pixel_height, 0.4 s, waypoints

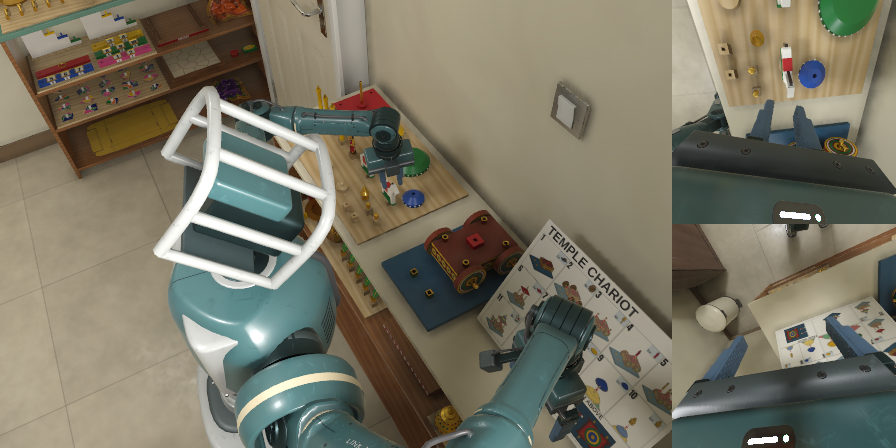R 223 893 400, 0 100 0, -30 0 96, 110. L 41 1094 1066, 6 99 13, 98 -8 16, 28. Base. Camera 1238, -7 76 65, 100 9 0

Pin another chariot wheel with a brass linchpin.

R536396344500500500500 L369193087480497505500 B500500500
